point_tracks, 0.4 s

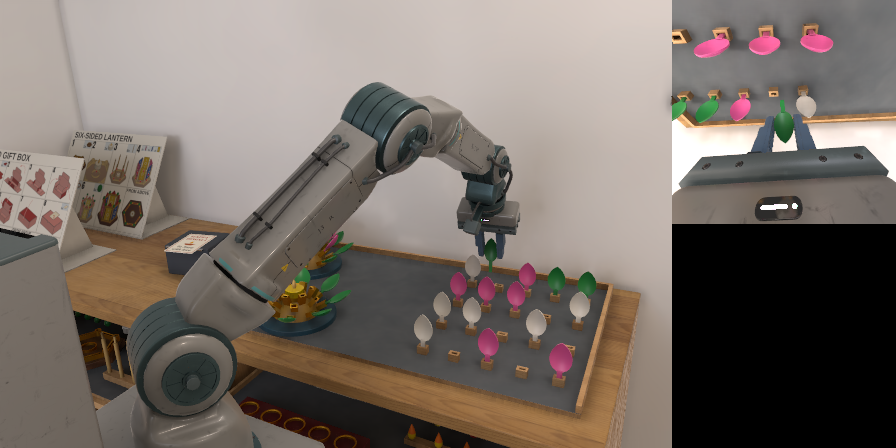R 316 54 1199, 23 73 65, -90 -11 43, 26. Base. Camera 568, -5 -94 -33
0: (486.6, 205.3, 1.121)
1: (501.7, 250.8, 1.189)
2: (478.7, 247.9, 1.209)
base: (0.000, 0.000, 0.000)

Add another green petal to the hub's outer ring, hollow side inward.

0: (433.7, 199.1, 1.145)
1: (444.9, 250.7, 1.202)
2: (423.5, 250.3, 1.210)
